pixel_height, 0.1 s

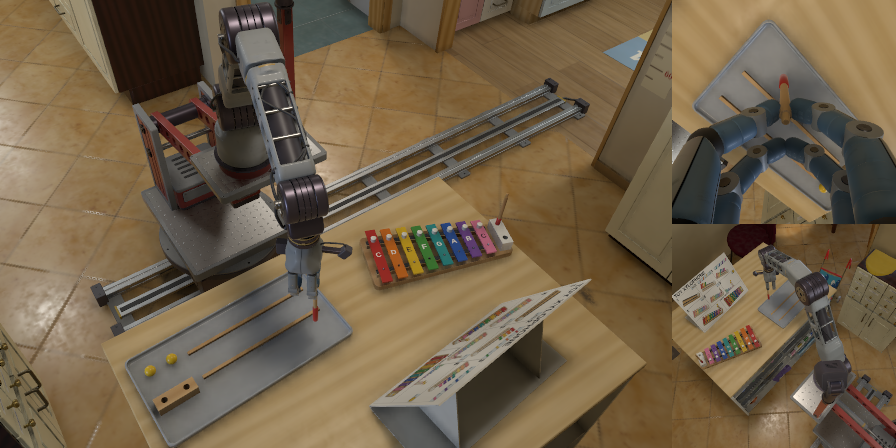R -39 1002 720, 1 100 -1, -11 -1 -99, 4, tips 18 -8 146, 18 11 146, -18 6 146, -18 -5 146. Base. Camera 1204, 2 75 66, 100 -2 0

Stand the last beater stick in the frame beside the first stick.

R330274201501487500496t500508496i500488495m500488494r500511495
